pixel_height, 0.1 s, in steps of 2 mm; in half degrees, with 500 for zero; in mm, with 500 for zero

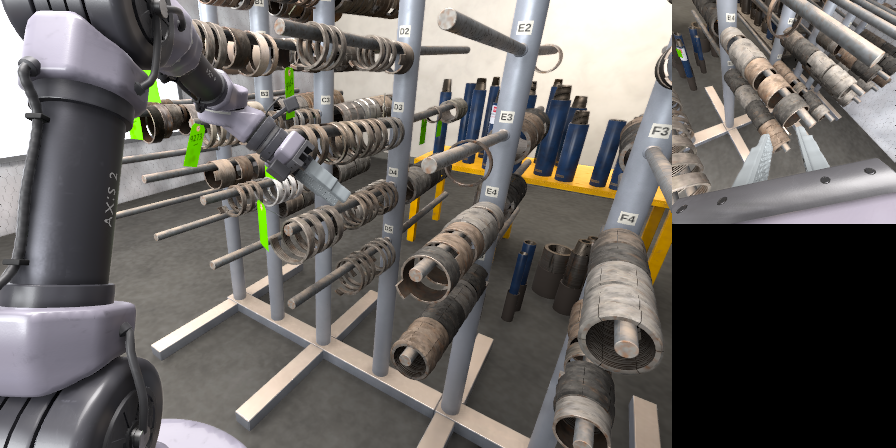R 6 240 663, 76 65 2, 41 -46 -79, 36. Camera 1322, 1 41 91, 100 -2 0

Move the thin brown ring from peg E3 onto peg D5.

R357195541489488490500
